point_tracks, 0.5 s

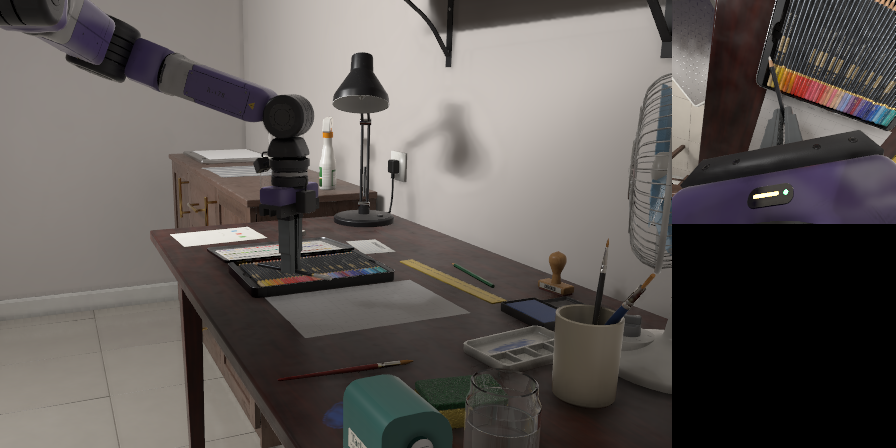R -80 73 1173, 0 98 20, 56 -17 81, 6. Camera 375, 0 -98 -21
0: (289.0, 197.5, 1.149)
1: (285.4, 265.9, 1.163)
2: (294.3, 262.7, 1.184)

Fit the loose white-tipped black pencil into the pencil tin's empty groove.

0: (248.3, 192.4, 1.228)
1: (245.0, 255.7, 1.248)
2: (255.0, 254.5, 1.257)
